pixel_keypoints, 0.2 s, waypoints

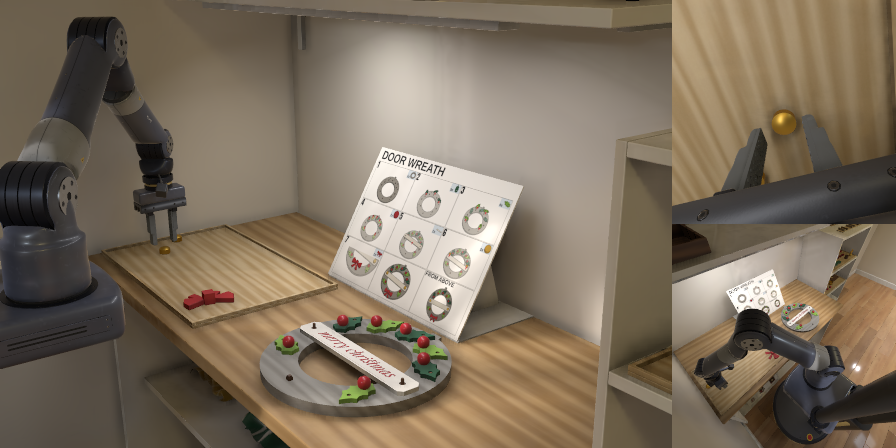R -405 32 1966, 3 95 30, -83 19 -52, 38. Base. Camera 1460, -3 -95 -30

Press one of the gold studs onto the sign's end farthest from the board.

R324456503 B500500500
